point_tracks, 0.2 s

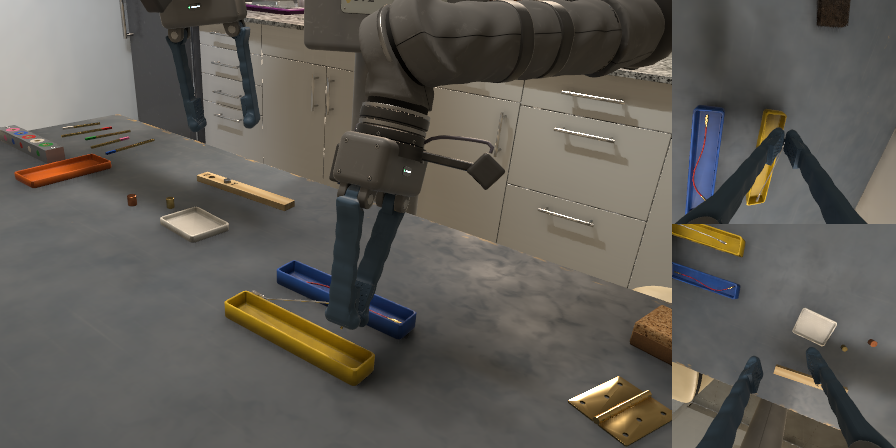R -150 -143 773, 11 91 39, -98 3 21, 60. L 11 82 544, -23 97 10, -50 -3 -87, 1. Camera 369, 4 -91 -42
0: (204.5, 20.9, 0.725)
1: (250.9, 113.6, 0.764)
2: (194.4, 117.5, 0.781)
10: (377.1, 185.8, 0.532)
11: (341.4, 311.8, 0.535)
12: (352.3, 309.5, 0.553)

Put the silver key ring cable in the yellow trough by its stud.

0: (204.5, 20.9, 0.725)
1: (251.0, 113.5, 0.764)
2: (194.5, 117.5, 0.781)
10: (375.2, 205.7, 0.537)
11: (340.4, 330.5, 0.540)
12: (350.5, 327.7, 0.557)
